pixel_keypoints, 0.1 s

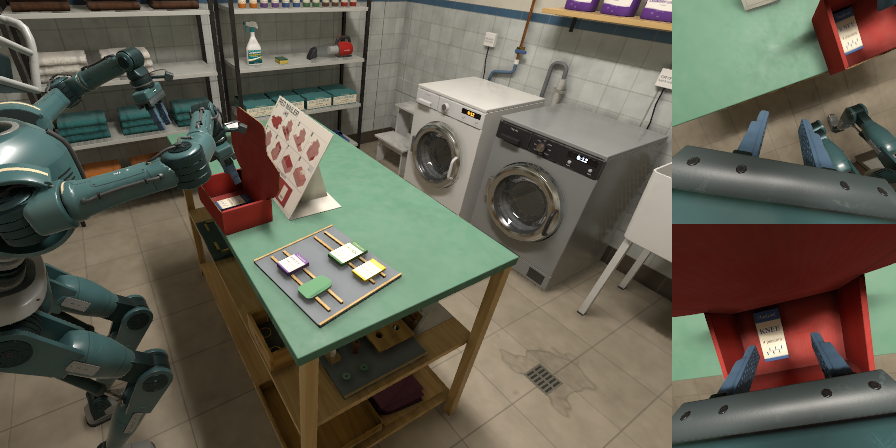R -325 -153 1198, 18 71 68, 56 49 -66, 68. L -572 -334 1282, 25 79 56, -3 58 -81, 40. Base. Camera 697, 4 -82 -57

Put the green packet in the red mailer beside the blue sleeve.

R387387458396429462408447461 L310296500 B500500500
